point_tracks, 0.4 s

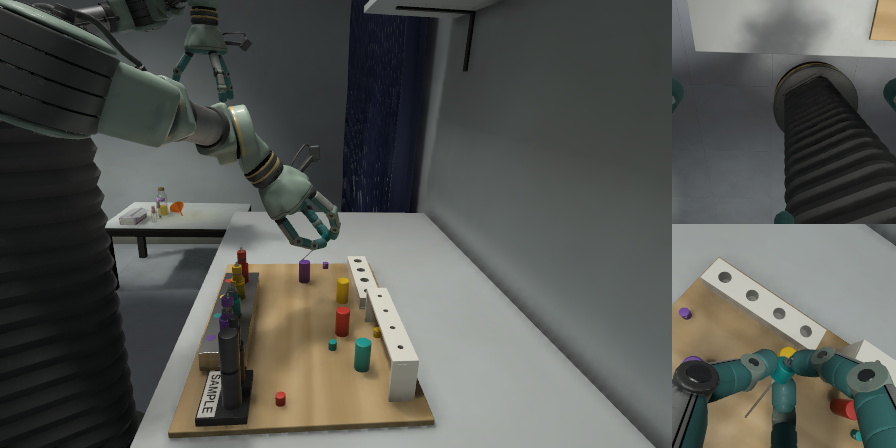R -20 20 724, 57 64 50, 24 45 -86, 11, tips 0 -13 146, 11 7 146, -12 7 146. L -303 -308 964, -4 94 33, 61 29 -74, 142, tips 0 82 147, 71 -41 147, -71 -41 147. Base. Camera 400, 4 -94 -33
0: (280.8, 187.7, 0.664)
1: (322.0, 229.8, 0.738)
2: (325.8, 238.1, 0.711)
3: (0.000, -0.013, 0.146)
4: (0.011, 0.007, 0.146)
5: (-0.012, 0.007, 0.146)
10: (204.6, 38.4, 0.925)
11: (221.5, 95.3, 0.904)
12: (195.7, 92.0, 1.024)
13: (0.000, 0.082, 0.147)
14: (0.071, -0.041, 0.147)
15: (-0.071, -0.041, 0.147)
base: (0.000, 0.000, 0.000)

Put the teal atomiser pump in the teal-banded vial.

0: (237.2, 199.7, 0.600)
1: (302.5, 223.9, 0.670)
2: (306.3, 229.0, 0.653)
3: (0.000, 0.003, 0.138)
4: (-0.006, -0.006, 0.134)
5: (0.005, -0.004, 0.135)
10: (204.5, 38.3, 0.924)
11: (221.4, 95.2, 0.903)
12: (195.6, 91.9, 1.023)
